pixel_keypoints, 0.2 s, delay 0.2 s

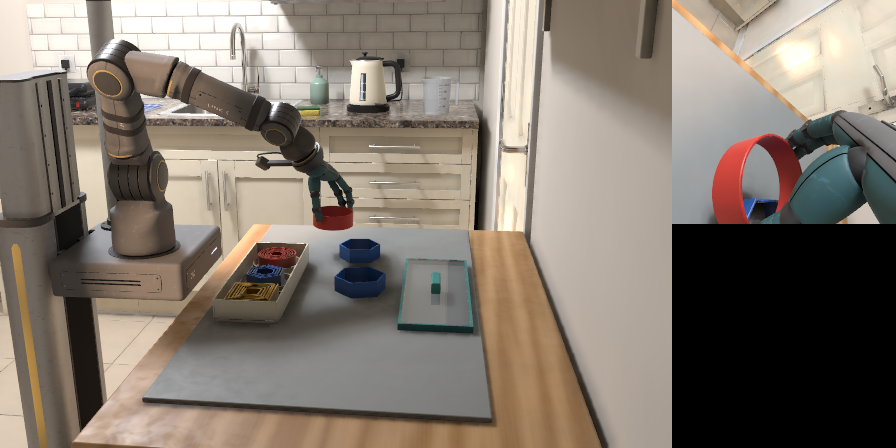R -7 -25 1477, 21 97 14, 60 -24 77, 76, tips 13 -4 104, 18 83 105, 3 85 106. Base. Camera 487, -1 -96 -28

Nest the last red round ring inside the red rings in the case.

R441406449437505454469493440t500510502i499492501m500498500 B500500500
